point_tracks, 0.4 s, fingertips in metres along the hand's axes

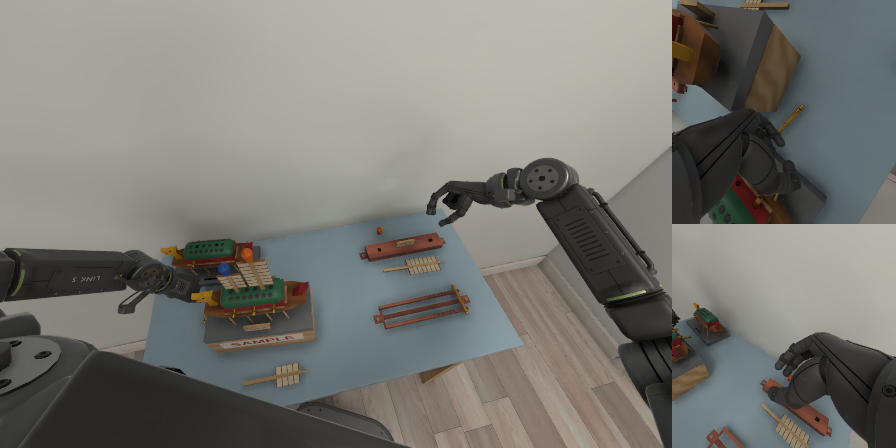R 221 -17 599, -45 70 55, -42 -71 56, 22, tips 13 22 104, 20 57 106, 5 57 105, -8 33 56, -18 33 50. L -413 194 748, -47 29 83, -86 -37 -36, 12, tips 14 -20 91, 15 -54 91, 6 -37 61, -8 -34 55, -18 -33 49. Base. Head 15 52. Camera 789, 0 -61 -79
0: (477.6, 170.5, 0.533)
1: (443.2, 222.0, 0.588)
2: (430.9, 208.5, 0.611)
3 thumb: (0.013, 0.022, 0.104)
4 index: (0.020, 0.057, 0.106)
5 middle: (0.005, 0.057, 0.105)
6 ring: (-0.008, 0.033, 0.056)
7 little: (-0.018, 0.033, 0.050)
10: (183.5, 290.9, 0.648)
11: (176.3, 293.0, 0.742)
12: (188.9, 296.4, 0.754)
13 thumb: (0.014, -0.020, 0.091)
14 index: (0.015, -0.054, 0.091)
15 middle: (0.006, -0.037, 0.061)
16 ring: (-0.008, -0.034, 0.055)
17 little: (-0.018, -0.033, 0.049)
base: (0.000, 0.000, 0.000)
head: (0.254, 0.909)

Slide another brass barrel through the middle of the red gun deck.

0: (477.6, 170.6, 0.532)
1: (443.2, 222.1, 0.587)
2: (431.0, 208.6, 0.611)
10: (180.0, 289.0, 0.651)
11: (185.6, 298.8, 0.752)
12: (196.0, 301.9, 0.755)
13 thumb: (0.014, -0.023, 0.090)
14 index: (0.015, -0.054, 0.092)
15 middle: (0.005, -0.037, 0.062)
16 ring: (-0.008, -0.035, 0.056)
